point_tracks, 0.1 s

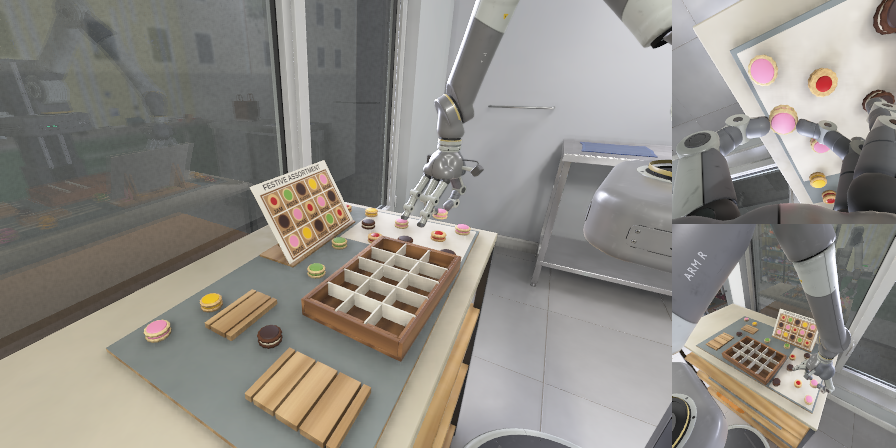R 300 -37 936, 1 91 41, -83 23 -50, 32, tips 0 -29 158, 30 111 167, 0 26 160, -30 110 168. Base. Camera 414, -1 -91 -41
0: (444.9, 169.1, 0.887)
1: (445.5, 208.1, 0.949)
2: (433.5, 212.0, 0.923)
3: (0.000, -0.029, 0.158)
4: (0.030, 0.111, 0.167)
5: (0.000, 0.026, 0.160)
6: (-0.030, 0.110, 0.168)
base: (0.000, 0.000, 0.000)

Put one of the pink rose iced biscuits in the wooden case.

0: (440.4, 163.4, 0.847)
1: (441.5, 204.9, 0.907)
2: (428.6, 208.2, 0.886)
3: (0.000, -0.028, 0.157)
4: (0.030, 0.114, 0.166)
5: (0.000, 0.023, 0.159)
6: (-0.030, 0.115, 0.165)
